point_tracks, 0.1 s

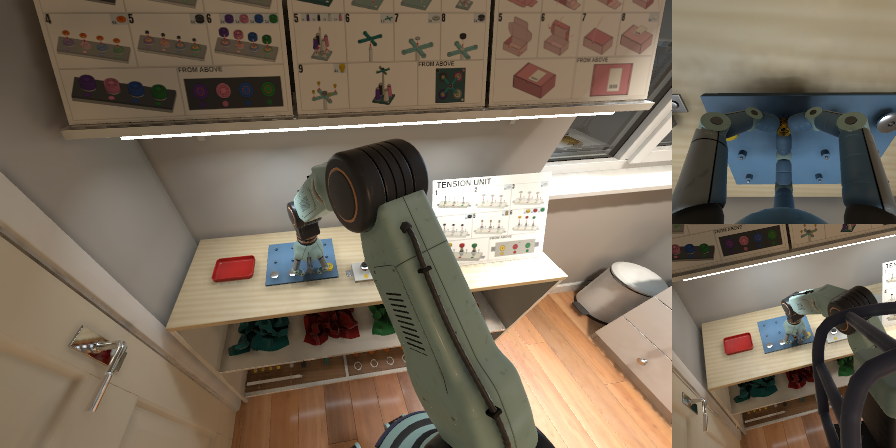R -85 154 795, 0 74 67, -93 -25 27, 11, tips 0 -14 132, 12 7 132, -10 6 132. Base. Head -25 42. Camera 666, 0 -74 -67
0: (307.1, 244.6, 0.714)
1: (313.9, 270.4, 0.791)
2: (305.7, 267.6, 0.799)
3: (0.000, -0.014, 0.132)
4: (0.012, 0.007, 0.132)
5: (-0.010, 0.006, 0.132)
base: (0.000, 0.000, 0.000)
head: (-0.435, 0.732)

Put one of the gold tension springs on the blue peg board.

0: (307.1, 244.7, 0.715)
1: (315.1, 270.8, 0.790)
2: (304.6, 267.3, 0.800)
3: (0.000, -0.019, 0.132)
4: (0.016, 0.010, 0.132)
5: (-0.014, 0.009, 0.132)
